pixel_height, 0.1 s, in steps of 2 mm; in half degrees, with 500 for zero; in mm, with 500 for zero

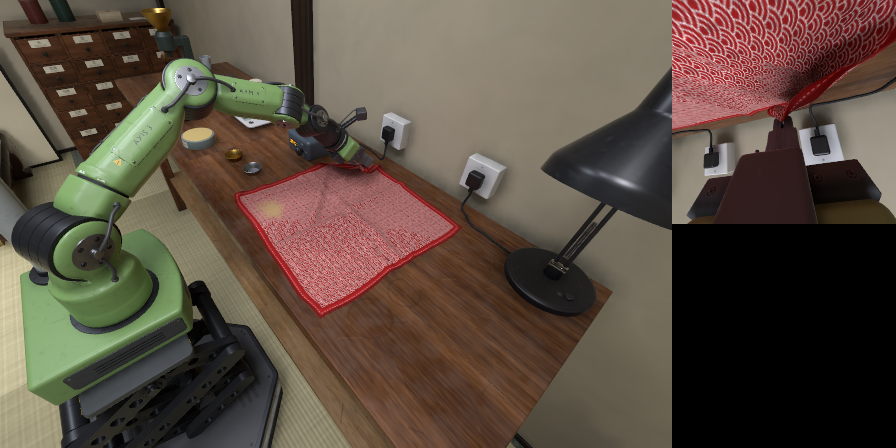R 102 457 758, 67 66 35, -46 -1 89, 2. Camera 1295, 2 68 73, 100 -3 0

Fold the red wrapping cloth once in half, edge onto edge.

R368169419499531500498
